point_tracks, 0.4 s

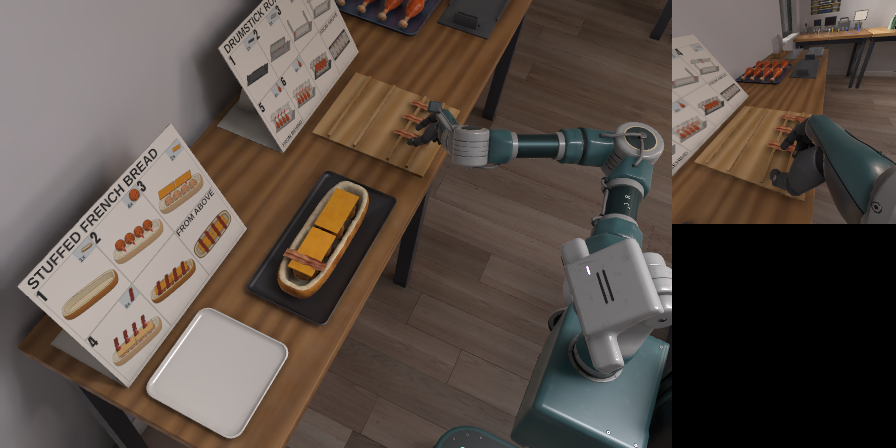R 184 -206 1498, -62 17 77, 45 -72 52, 20, tips 15 22 124, 16 71 126, 6 43 74, -10 40 66, -21 39 60. Base. Camera 1212, 3 -58 -82
0: (455.3, 117.4, 1.406)
1: (412.2, 138.7, 1.487)
2: (418.9, 127.4, 1.508)
3: (0.015, 0.022, 0.124)
4: (0.016, 0.071, 0.126)
5: (0.006, 0.043, 0.074)
6: (-0.010, 0.040, 0.066)
7: (-0.021, 0.039, 0.060)
base: (0.000, 0.000, 0.000)

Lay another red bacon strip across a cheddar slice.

0: (467.6, 109.1, 1.464)
1: (426.6, 131.5, 1.548)
2: (432.8, 120.5, 1.569)
3: (0.015, 0.023, 0.124)
4: (0.015, 0.071, 0.126)
